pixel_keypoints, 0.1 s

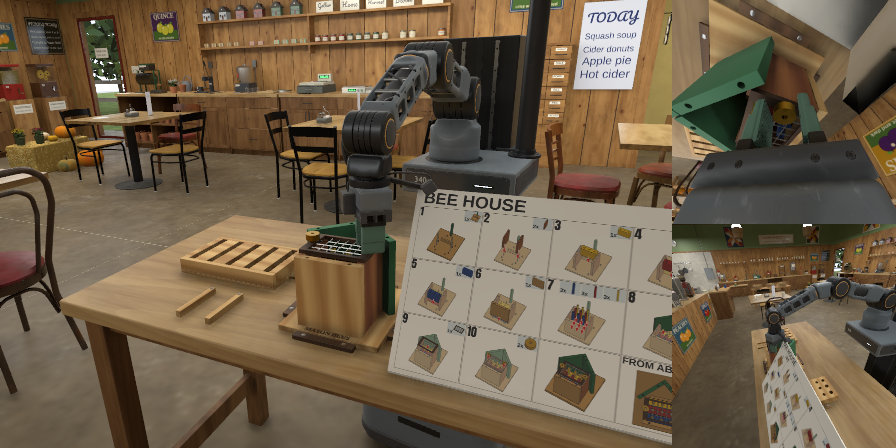R 59 31 812, 3 94 33, 16 32 -93, 33. Base. Camera 468, -3 -94 -33

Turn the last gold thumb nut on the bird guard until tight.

R532423500527519488538529511
